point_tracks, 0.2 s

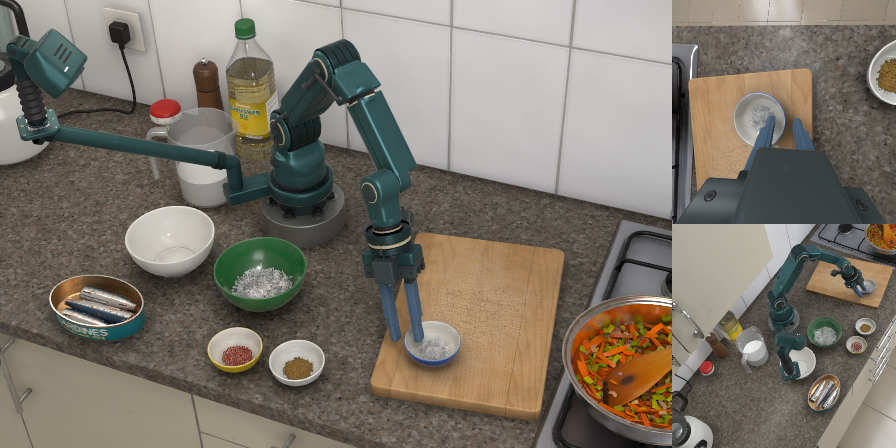R 106 163 1642, 18 92 34, -89 1 46, 26. Camera 2128, -5 -77 -64
0: (392.2, 258.5, 1.601)
1: (419.7, 332.2, 1.631)
2: (391.6, 331.0, 1.652)

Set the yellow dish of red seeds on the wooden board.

0: (383.4, 246.3, 1.591)
1: (410.4, 321.1, 1.620)
2: (382.4, 319.7, 1.642)
